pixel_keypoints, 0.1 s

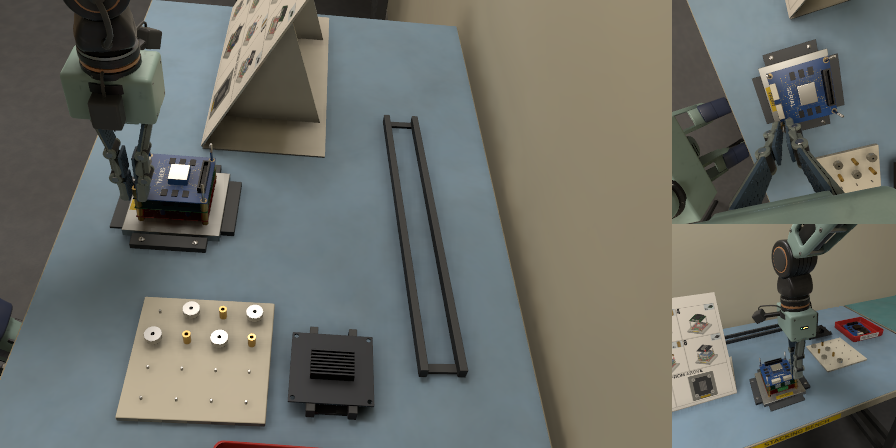R -258 -51 829, -9 68 73, 100 7 6, 8. Base. Camera 675, 9 -68 -73

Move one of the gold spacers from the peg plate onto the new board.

R285325501284437500313440501 B500500500
